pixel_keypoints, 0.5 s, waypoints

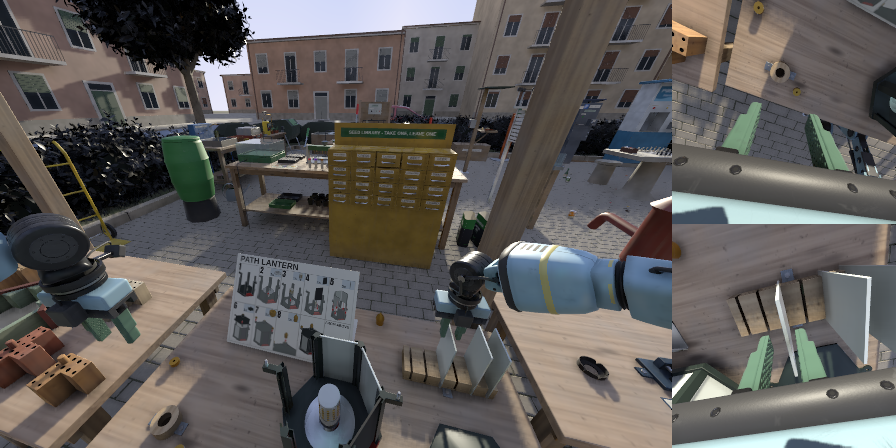R 302 287 591, 1 88 47, 98 9 -20, 26. L -415 208 424, 0 88 47, 100 3 -7, 50. Base. Camera 1432, 0 -88 -47

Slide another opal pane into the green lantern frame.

R620625527600670524619675525 L248591501299664501265660500 B500500500
